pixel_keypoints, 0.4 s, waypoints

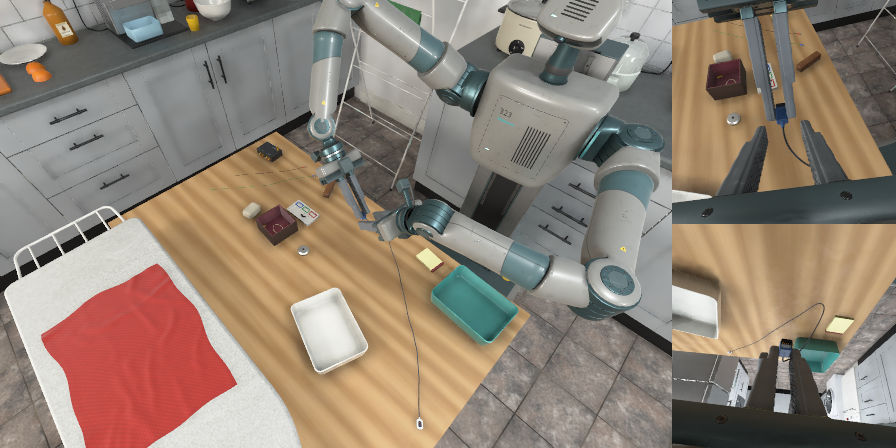R 73 -34 982, 44 87 21, 79 -49 38, 15. L 95 -10 969, -43 0 90, 79 -48 38, 44. Camera 948, -1 -62 -78

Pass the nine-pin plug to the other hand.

R506424500522483503527478497 L553492522535486516522499523
